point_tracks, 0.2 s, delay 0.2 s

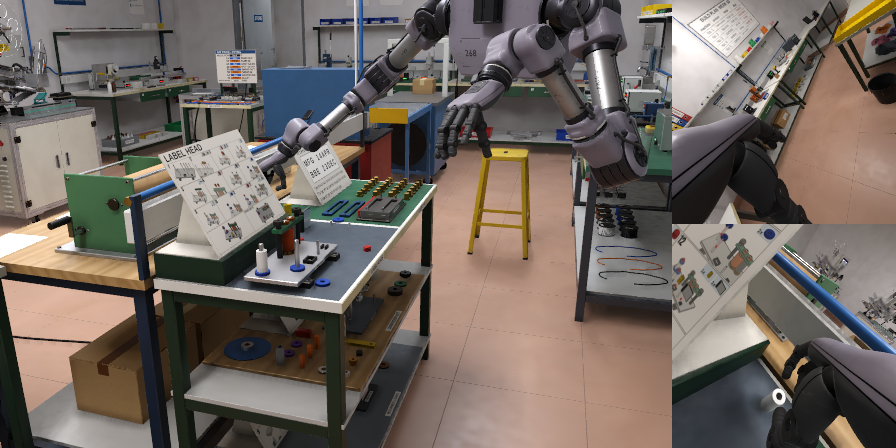R -221 -108 2062, 2 97 26, -100 3 -3, 23, tips 15 20 109, 23 72 109, 5 44 74, -11 40 66, -27 38 59. L 246 -137 1178, 1 100 9, 85 -6 53, 96, tips 15 12 123, 26 -105 124, 5 -106 125, -16 -106 122, -40 -102 103. Base. Camera 1424, -2 -95 -30
0: (267.1, 154.9, 2.031)
1: (275.2, 190.5, 2.063)
2: (262.5, 190.9, 2.061)
3: (0.015, 0.020, 0.109)
4: (0.023, 0.072, 0.109)
5: (0.005, 0.044, 0.074)
6: (-0.011, 0.040, 0.066)
7: (-0.027, 0.038, 0.059)
10: (464.4, 87.2, 1.167)
11: (485.9, 151.1, 1.209)
12: (441.0, 151.1, 1.148)
13: (0.015, 0.012, 0.123)
14: (0.026, -0.105, 0.124)
15: (0.005, -0.106, 0.125)
16: (-0.016, -0.106, 0.122)
17: (-0.040, -0.102, 0.103)
base: (0.000, 0.000, 0.000)

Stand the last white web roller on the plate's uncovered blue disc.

0: (259.7, 162.3, 2.059)
1: (267.8, 197.3, 2.091)
2: (255.2, 197.6, 2.091)
3: (0.015, 0.021, 0.108)
4: (0.024, 0.073, 0.109)
7: (-0.027, 0.038, 0.058)
10: (464.4, 87.1, 1.167)
11: (485.9, 151.1, 1.209)
12: (441.1, 151.2, 1.147)
